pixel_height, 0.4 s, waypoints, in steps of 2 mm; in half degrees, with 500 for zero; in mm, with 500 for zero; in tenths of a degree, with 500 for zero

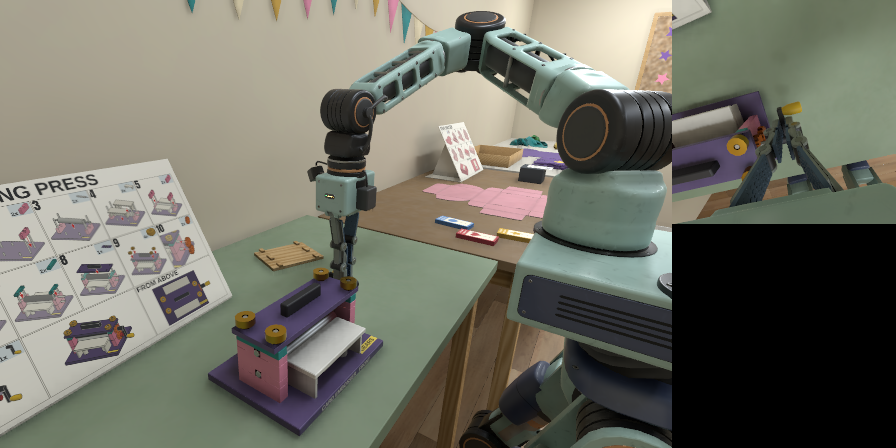R 21 311 636, 0 100 1, 55 -1 83, 7. Base. Camera 1203, 1 33 95, 100 -3 0

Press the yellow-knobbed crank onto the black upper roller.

R341271446499501501493 B500500500
